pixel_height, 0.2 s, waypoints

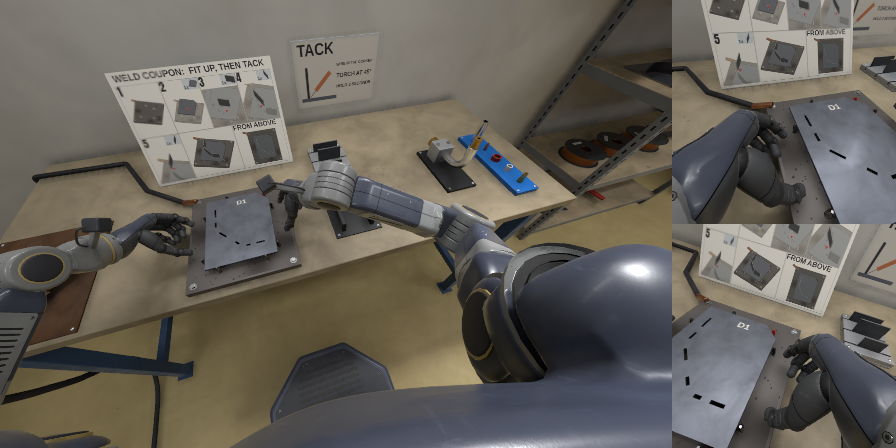R -129 454 354, -40 91 -11, -27 0 96, 61, tips 14 8 124, 20 99 125, 5 69 120, -13 68 117, -25 66 110. L -363 470 293, 57 80 20, 33 0 -94, 53, tips 16 -7 124, 21 -90 126, 5 -62 115, -10 -55 110, -25 -54 106. Base. Camera 510, 0 81 58, 100 0 0

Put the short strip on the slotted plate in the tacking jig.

R287207075504499484504t500499500i501494500m500514504r500514503l498520500 L172235060500500500507t500500500i499503500m499481507r498474511l496472505 B500500500
